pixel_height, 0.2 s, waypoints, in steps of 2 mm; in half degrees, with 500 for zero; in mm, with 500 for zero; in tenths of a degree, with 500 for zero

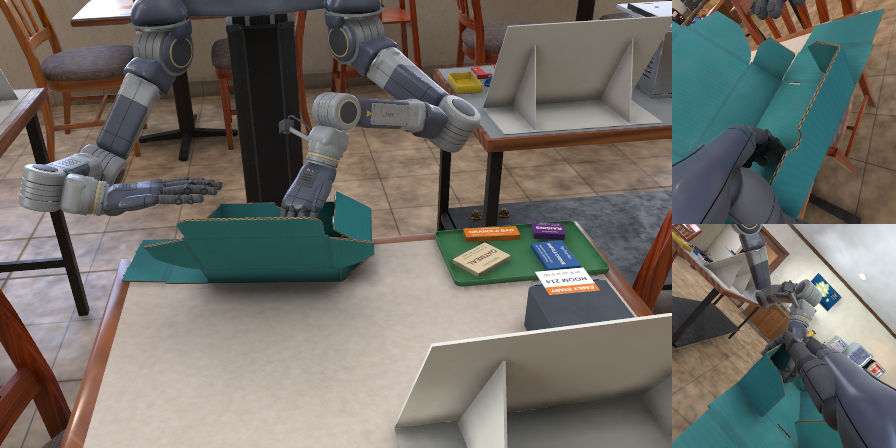R -307 609 1068, 55 84 4, 80 -54 25, 29, tips 57 104 74, 27 143 97, 4 153 102, -17 145 97, -40 123 85. L -83 653 1101, 4 100 4, 56 -6 82, 79, tips 15 1 125, 21 -95 125, 4 -92 125, -13 -95 122, -28 -96 107. Base. Camera 1428, -2 50 87, 100 4 0

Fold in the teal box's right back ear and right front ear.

R178227408500500500499t498500500i500500500l500501498 L305239382505500498505t500499500i500500500m500488501r500500500l500500500 B500500500
